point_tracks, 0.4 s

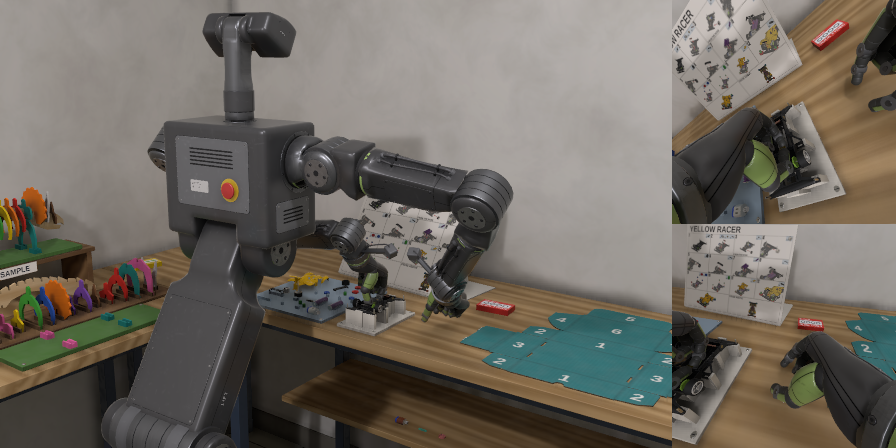R 225 209 1805, -34 67 66, 68 -30 67, 17, tips 15 24 124, 15 69 125, 6 44 75, -10 40 66, -22 39 60. L 94 197 1873, 0 97 23, -52 20 -83, 0, tips 17 -38 105, 19 -52 108, 6 -44 67, -10 -41 60, -21 -40 55. Base. Camera 664, 0 -97 -23
0: (453.7, 280.3, 1.726)
1: (426.1, 315.3, 1.793)
2: (435.5, 309.3, 1.817)
3: (0.015, 0.024, 0.124)
4: (0.015, 0.069, 0.125)
5: (0.006, 0.044, 0.075)
6: (-0.010, 0.040, 0.066)
7: (-0.022, 0.039, 0.060)
10: (374.4, 256.4, 1.845)
11: (371.7, 305.0, 1.864)
12: (375.7, 302.6, 1.881)
13: (0.017, -0.038, 0.105)
14: (0.019, -0.052, 0.108)
15: (0.006, -0.044, 0.067)
16: (-0.010, -0.041, 0.060)
17: (-0.021, -0.040, 0.055)
base: (0.000, 0.000, 0.000)

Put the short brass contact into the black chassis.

0: (453.7, 280.4, 1.726)
1: (426.2, 315.3, 1.793)
2: (435.6, 309.3, 1.817)
4: (0.015, 0.069, 0.126)
7: (-0.021, 0.039, 0.060)
10: (374.4, 256.4, 1.844)
11: (371.7, 305.1, 1.864)
12: (375.7, 302.7, 1.881)
13: (0.017, -0.039, 0.105)
14: (0.019, -0.050, 0.106)
